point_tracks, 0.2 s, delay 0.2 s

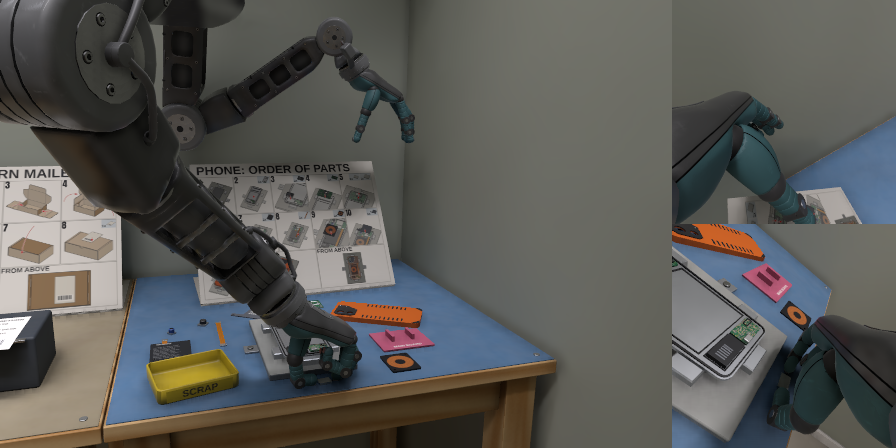R -15 228 744, 2 98 21, 93 -10 37, 12, tips 18 28 106, 18 65 108, 7 45 63, -10 43 55. L 99 -180 1092, -1 98 20, -95 5 -30, 96, tips 15 12 123, 21 -106 124, 4 -106 125, -13 -107 122. Base. Camera 368, 1 -98 -20
0: (322.6, 304.3, 0.719)
1: (314.0, 387.1, 0.738)
2: (335.1, 382.4, 0.750)
3: (0.018, 0.028, 0.106)
4: (0.018, 0.065, 0.108)
5: (0.007, 0.045, 0.063)
6: (-0.010, 0.043, 0.055)
10: (384.2, 75.8, 1.068)
11: (356.2, 135.9, 1.075)
12: (408.2, 135.8, 1.109)
13: (0.015, 0.012, 0.123)
14: (0.021, -0.106, 0.124)
15: (0.004, -0.106, 0.125)
16: (-0.013, -0.107, 0.122)
base: (0.000, 0.000, 0.000)

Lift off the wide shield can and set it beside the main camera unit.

0: (321.3, 291.1, 0.719)
1: (311.5, 374.5, 0.737)
2: (334.9, 369.4, 0.750)
3: (0.018, 0.026, 0.106)
4: (0.018, 0.068, 0.108)
5: (0.007, 0.044, 0.065)
6: (-0.010, 0.042, 0.057)
10: (384.2, 75.8, 1.068)
11: (356.2, 135.9, 1.075)
12: (408.1, 135.8, 1.109)
